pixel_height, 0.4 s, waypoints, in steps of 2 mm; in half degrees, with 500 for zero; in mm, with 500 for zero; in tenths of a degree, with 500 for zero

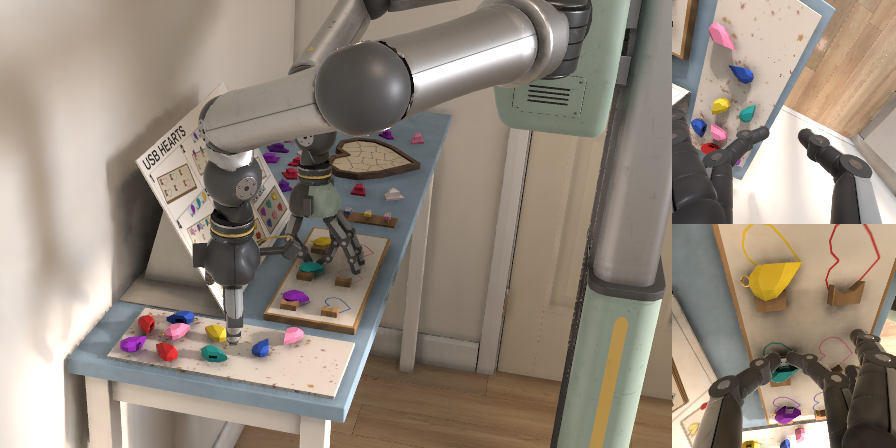R 4 836 1552, 4 99 -13, 97 -7 -21, 5, tips 0 -13 144, 23 80 144, 0 10 146, -23 80 144. L -112 752 1191, -1 100 5, 18 5 -98, 33, tips 0 26 145, 23 -102 129, 0 -25 146, -23 -103 129. Base. Camera 1669, 2 44 90, 100 -5 0

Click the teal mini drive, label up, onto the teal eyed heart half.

R311262417498500500495t500529482i500498501m500458468r500499501 L230322459500500500499t500500500i500500500m500501500r500499500 B500500499
